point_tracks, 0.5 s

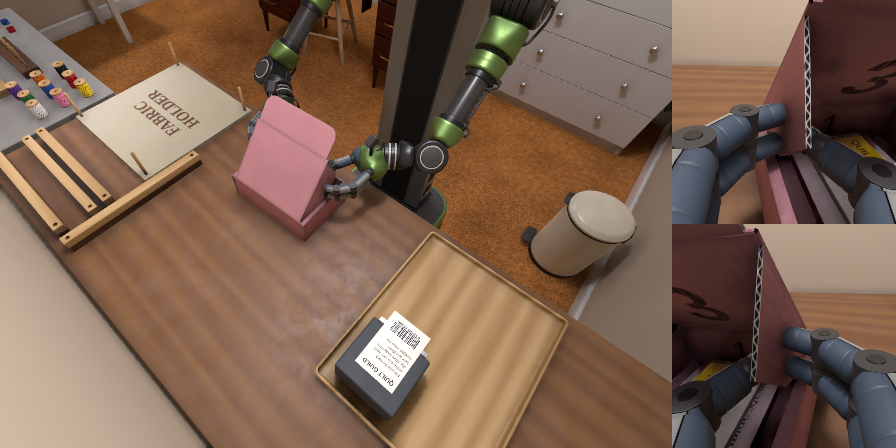R -176 -183 809, -34 84 -43, -94 -29 17, 0, tips 0 -9 145, 12 7 145, -12 7 146. L -17 -79 747, -82 53 -23, -57 -70 43, 0, tips 0 9 144, 12 -6 145, -12 -7 146. Base. Camera 690, 1 -54 -84
0: (280.2, 108.4, 0.860)
1: (263.4, 145.4, 0.807)
2: (255.6, 143.3, 0.810)
3: (0.000, -0.009, 0.145)
4: (0.012, 0.007, 0.145)
5: (-0.012, 0.007, 0.146)
10: (371.3, 159.3, 0.774)
11: (324.4, 183.4, 0.751)
12: (329.6, 189.5, 0.743)
13: (0.000, 0.009, 0.144)
14: (0.012, -0.006, 0.145)
15: (-0.012, -0.007, 0.146)
base: (0.000, 0.000, 0.000)

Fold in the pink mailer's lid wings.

0: (280.5, 109.2, 0.861)
1: (265.3, 146.9, 0.808)
2: (255.1, 144.1, 0.812)
3: (0.000, -0.013, 0.145)
4: (0.012, 0.011, 0.145)
5: (-0.012, 0.011, 0.146)
10: (370.9, 159.3, 0.774)
11: (323.9, 183.4, 0.752)
12: (329.1, 189.5, 0.743)
13: (0.000, -0.001, 0.139)
14: (0.012, 0.005, 0.141)
15: (-0.012, 0.000, 0.143)
